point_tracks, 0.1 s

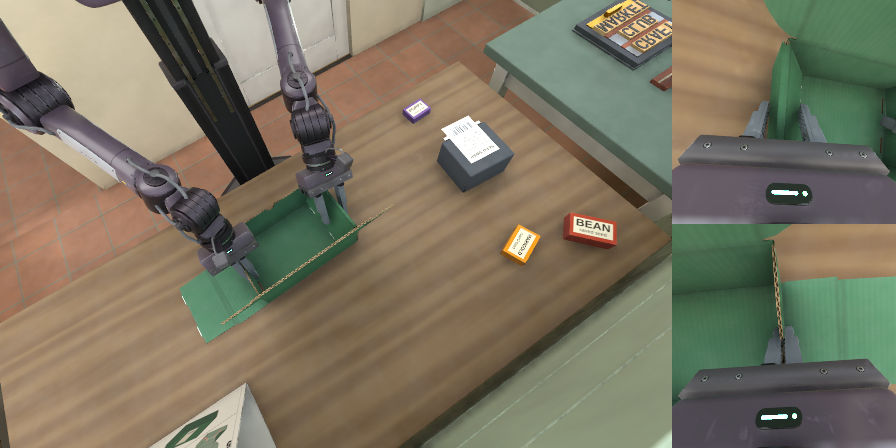R -190 114 755, 32 67 67, -81 56 -17, 3. L -4 -24 769, 22 83 52, -82 45 -36, 40. Base. Camera 732, -9 -41 -91
0: (220.8, 240.0, 0.674)
1: (254.5, 271.1, 0.756)
2: (245.8, 277.0, 0.753)
10: (320.6, 164.4, 0.707)
11: (322.6, 218.4, 0.758)
12: (344.0, 206.9, 0.780)
base: (0.000, 0.000, 0.000)

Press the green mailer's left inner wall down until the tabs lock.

0: (222.6, 241.2, 0.683)
1: (255.5, 271.1, 0.767)
2: (246.5, 277.2, 0.763)
10: (319.0, 168.0, 0.709)
11: (323.1, 220.2, 0.766)
12: (344.3, 207.9, 0.785)
